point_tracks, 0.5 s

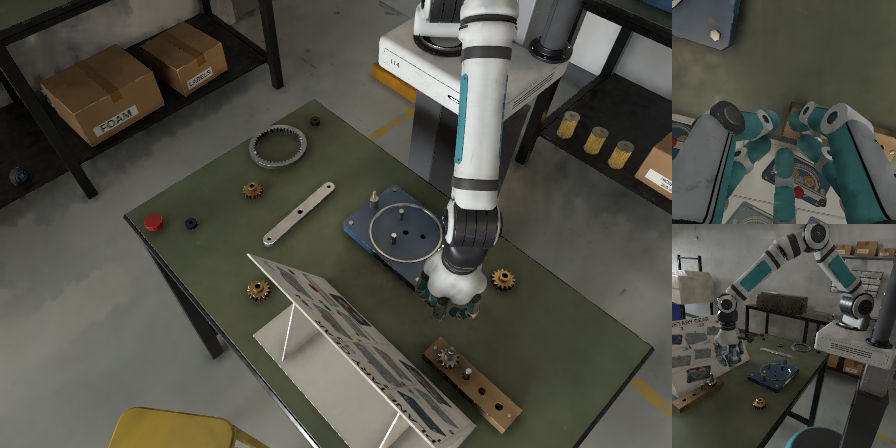R 202 145 946, 3 58 81, 10 81 -58, 24, tips 0 -20 146, 19 -6 147, 12 16 147, -11 17 146, -19 -6 147. Base. Camera 1839, -3 -59 -81
0: (455.7, 268.7, 0.848)
1: (442.3, 291.3, 0.959)
2: (447.7, 312.9, 0.933)
3: (0.000, -0.020, 0.146)
4: (0.019, -0.006, 0.147)
5: (0.012, 0.016, 0.147)
6: (-0.011, 0.017, 0.146)
7: (-0.019, -0.006, 0.147)
base: (0.000, 0.000, 0.000)

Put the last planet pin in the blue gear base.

0: (483.5, 329.3, 0.816)
1: (466.7, 346.0, 0.926)
2: (473.3, 369.9, 0.900)
6: (-0.012, 0.017, 0.146)
7: (-0.020, -0.006, 0.146)
